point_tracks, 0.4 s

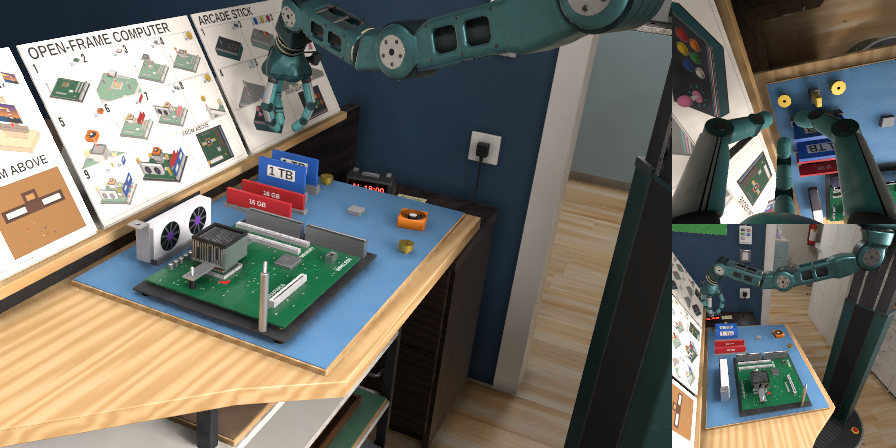R -105 -205 1501, -8 91 41, 39 41 -83, 31, tips 0 -24 152, 20 12 152, -21 12 152. Base. Camera 563, 7 -91 -41
0: (286.1, 62.5, 1.452)
1: (278.8, 118.1, 1.522)
2: (287.2, 125.5, 1.479)
3: (0.000, -0.024, 0.152)
4: (0.020, 0.012, 0.152)
5: (-0.021, 0.012, 0.152)
base: (0.000, 0.000, 0.000)

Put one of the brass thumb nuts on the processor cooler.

0: (285.3, 83.3, 1.468)
1: (278.0, 137.3, 1.538)
2: (286.4, 145.3, 1.496)
4: (0.021, 0.012, 0.152)
